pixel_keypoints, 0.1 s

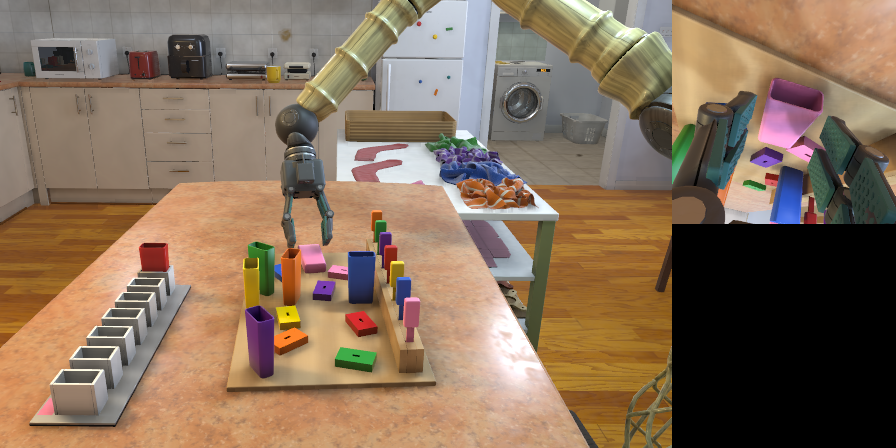R -52 22 1116, 12 95 -27, 98 -7 19, 56. Base. Camera 454, 1 -94 -34

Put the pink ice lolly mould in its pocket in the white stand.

R466439504453529504492524504 B500500500
